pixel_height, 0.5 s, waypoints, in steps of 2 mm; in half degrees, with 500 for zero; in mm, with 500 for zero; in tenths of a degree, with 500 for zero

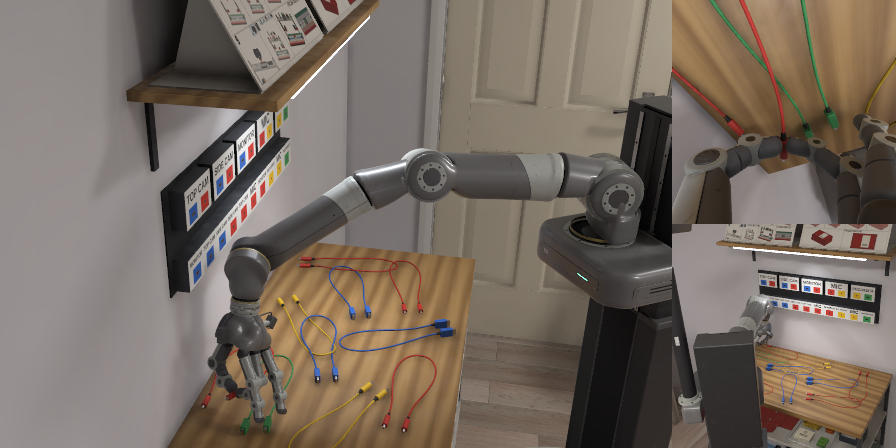R -197 1018 1348, -11 96 -25, 78 -7 -62, 3, tips 0 -14 158, 30 98 174, 0 12 161, -30 94 177. Base. Camera 1852, 0 42 91, 100 -1 0

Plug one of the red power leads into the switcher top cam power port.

R235390419500500500497t500509495i500496502m500483490r500501499 B500500500
